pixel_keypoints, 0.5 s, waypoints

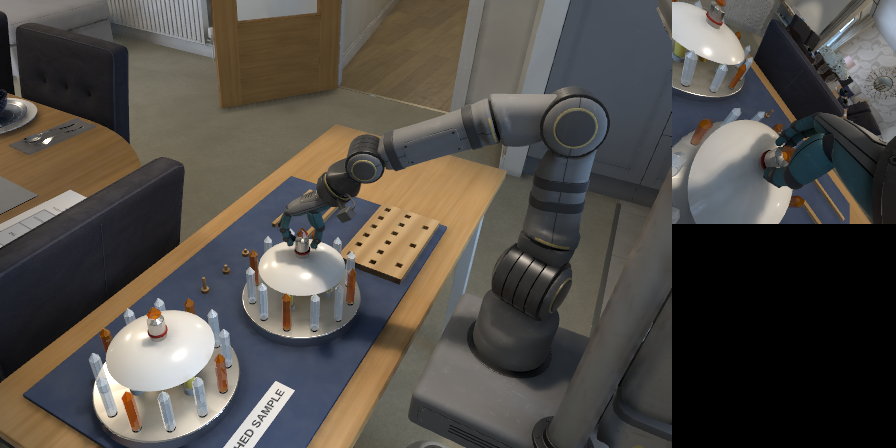R -62 32 1004, -4 81 59, -96 -19 21, 30, tips 13 18 104, 20 61 105, 6 61 105. Base. Camera 1607, 4 -81 -59

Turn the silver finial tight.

R466445505476515528456536481t500500500i500499500m500500500 B500500500
